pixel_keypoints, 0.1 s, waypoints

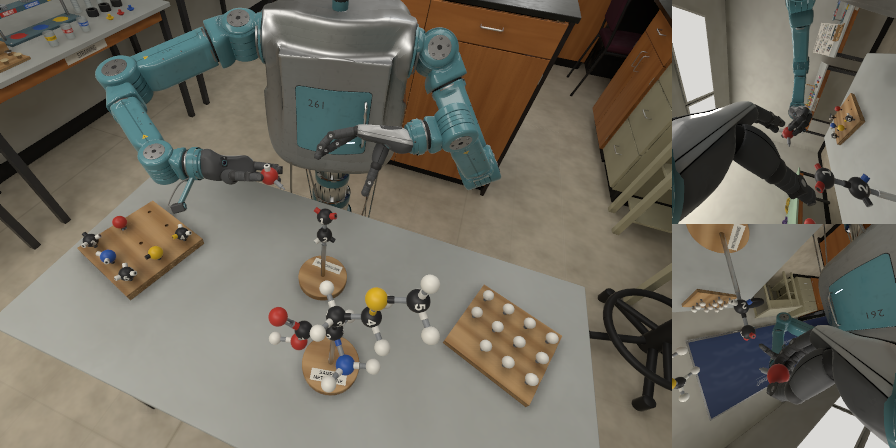R -133 -92 666, 78 20 -59, 62 -21 75, 28, tips 14 25 125, 24 68 126, 7 69 126. L 15 -101 680, -63 74 24, 77 60 19, 96, tips 15 12 123, 24 -105 124, 6 -106 125. Base. Camera 779, 5 -64 -77

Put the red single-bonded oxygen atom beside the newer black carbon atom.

R394422498431436526442433513t501509498i499495499m500496499 L547348497529449500484393500t500500500i500501500m500499500 B500500500
